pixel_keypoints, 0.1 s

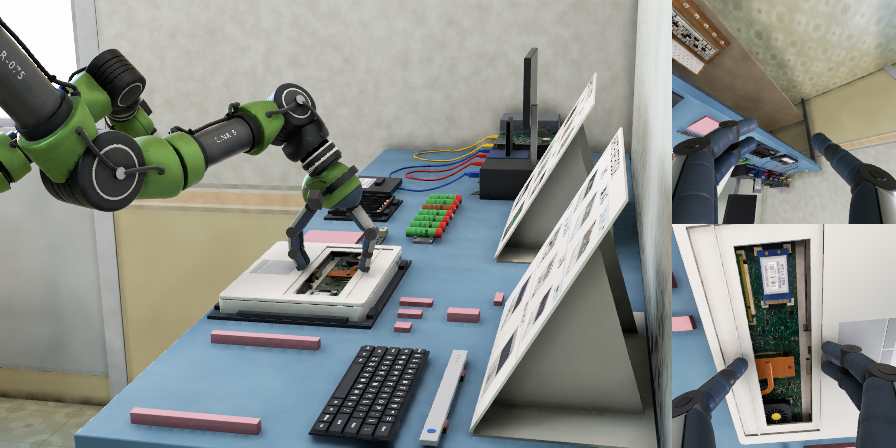R -4 56 1568, 2 96 26, -97 -5 23, 79, tips 0 -48 145, 12 48 146, -12 48 146. L -309 -99 1836, 41 68 60, -64 -26 73, 59, tips 0 39 146, 12 -37 147, -12 -37 147. Base. Camera 503, -3 -97 -26

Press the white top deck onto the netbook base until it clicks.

R494457503526573503466568502t500500500i500499501m500499501 L294342501317410502342425499t500501500i500500500m500500500 B500500500
